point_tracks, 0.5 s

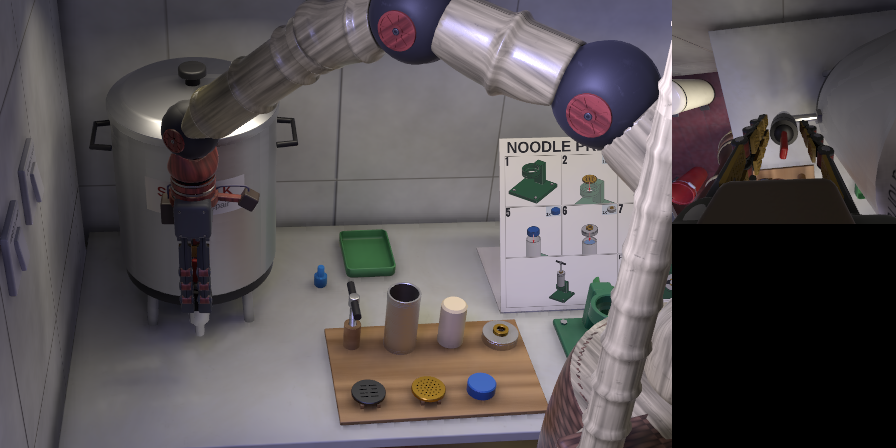R -210 97 1647, -4 82 57, -5 -57 82, 51. Camera 1199, 4 -82 -57
0: (193.9, 222.1, 1.578)
1: (195.2, 301.6, 1.618)
2: (197.8, 272.7, 1.676)

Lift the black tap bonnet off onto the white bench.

0: (193.9, 222.3, 1.578)
1: (174.6, 293.0, 1.633)
2: (218.3, 281.1, 1.661)
